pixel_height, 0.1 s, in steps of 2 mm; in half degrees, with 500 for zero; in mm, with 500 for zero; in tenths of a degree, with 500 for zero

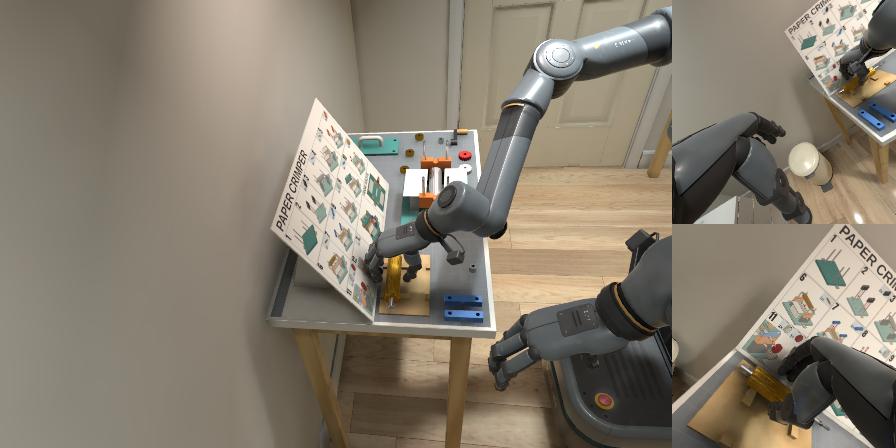R 13 770 633, -12 99 2, -98 -12 15, 40, tips 17 19 123, 26 75 124, 6 75 124, -15 76 121. L 197 611 333, 0 100 0, 100 0 -9, 96, tips 17 13 122, 29 -106 123, 6 -107 125, -18 -107 121. Base. Camera 1609, -9 69 72, 99 14 0

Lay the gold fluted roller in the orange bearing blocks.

R392278413500500500501t500500500i500500500m500500500r500500500 L543360499 B500500500
